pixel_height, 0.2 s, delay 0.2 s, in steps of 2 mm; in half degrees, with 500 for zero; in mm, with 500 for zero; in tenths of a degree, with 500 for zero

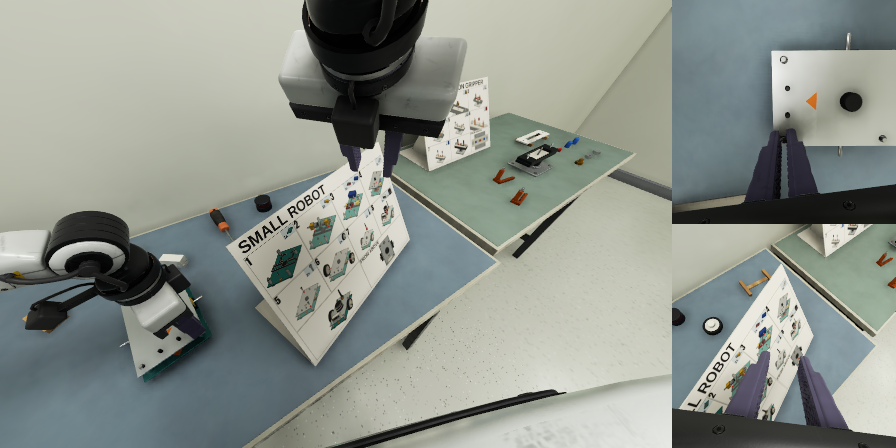R 51 167 282, 18 82 54, 95 1 -32, 36. L -279 459 162, 0 100 0, -77 0 64, 8. Base. Camera 1369, 0 72 70, 100 0 0

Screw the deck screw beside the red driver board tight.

R371163601 L193327455500500500515 B500500500
